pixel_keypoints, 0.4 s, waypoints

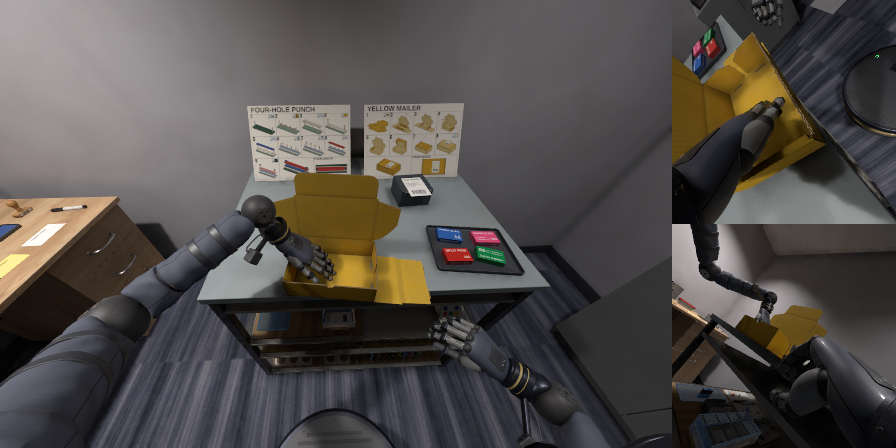R 242 280 541, -66 5 75, -45 -83 -34, 27, tips 15 26 124, 21 68 125, 4 68 125, -12 68 121, -28 71 109. L -114 137 630, -23 68 70, -97 -21 -12, 29, tips 56 -104 74, 27 -143 97, 4 -153 102, -17 -145 97, -40 -123 85. Base. Head -2 44. Camera 1411, 0 -72 -69

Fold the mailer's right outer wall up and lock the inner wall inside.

R640693587594675590585649572t500486500i500514501m500514500r500514500l500513500 L465536516451572510463575510t499500500i500500500m500520517r500500500l500499499 B500500500
